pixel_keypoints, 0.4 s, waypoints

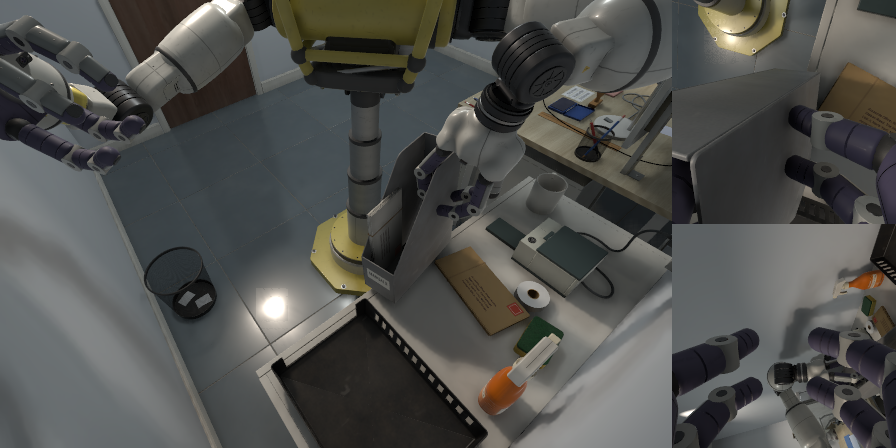R -301 -135 452, 94 31 -13, -3 46 89, 50, tips 29 -38 234, 29 38 235, -29 38 235, -29 -37 235. L 246 -58 802, -12 52 84, 75 60 -27, 0, tips 30 16 230, 29 -10 229, -29 -12 230, -29 13 230. Camera 796, -6 -65 -76

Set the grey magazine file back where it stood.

R189304501249307496281370505t500499500i500500500m500499500r500500500 L637404476613459483609453480t500495498i500507497m500511495r500488495
